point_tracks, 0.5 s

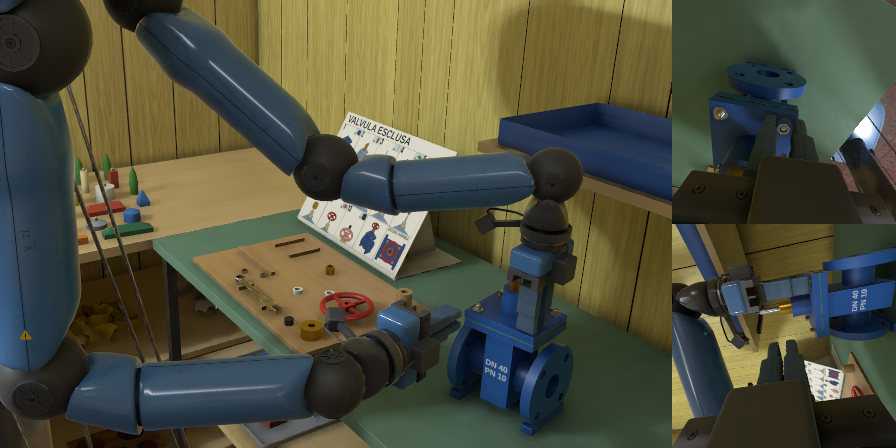R 150 128 1039, 69 -25 68, -2 93 36, 7. L 285 139 1123, -3 91 40, -69 27 -67, 19. Base. Camera 1497, 2 -93 -37
0: (389.4, 350.4, 0.958)
1: (447.4, 309.0, 1.034)
2: (446.0, 326.8, 1.044)
10: (542.3, 244.1, 1.075)
11: (524.1, 323.6, 1.110)
12: (538.2, 314.0, 1.136)
base: (0.000, 0.000, 0.000)

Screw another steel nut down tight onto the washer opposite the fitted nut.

0: (389.3, 350.4, 0.958)
1: (447.4, 308.4, 1.034)
2: (445.9, 327.2, 1.044)
10: (542.4, 245.0, 1.074)
11: (539.8, 326.3, 1.106)
12: (523.1, 313.3, 1.139)
